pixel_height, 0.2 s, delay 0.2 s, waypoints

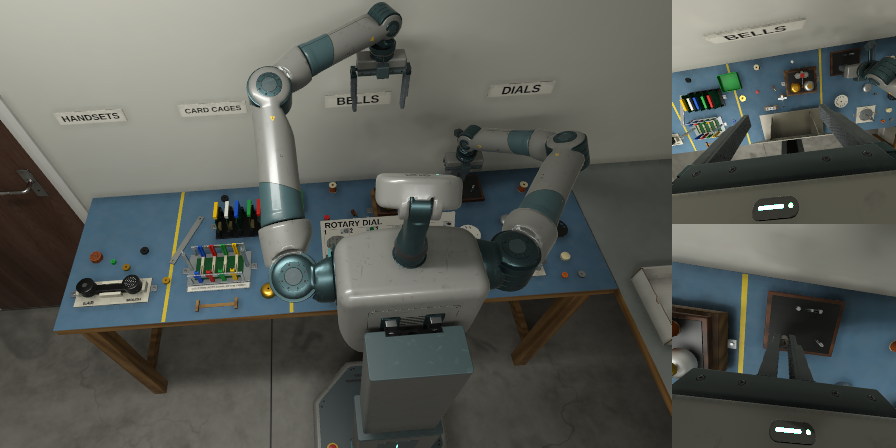R 421 1348 1138, -1 100 9, 100 0 7, 15. L 103 899 1064, 0 100 0, 100 0 7, 128. Base. Camera 1421, -2 81 58, 100 2 0

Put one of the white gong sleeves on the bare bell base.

R454185063497500500485 L378103521500500500500 B500500500
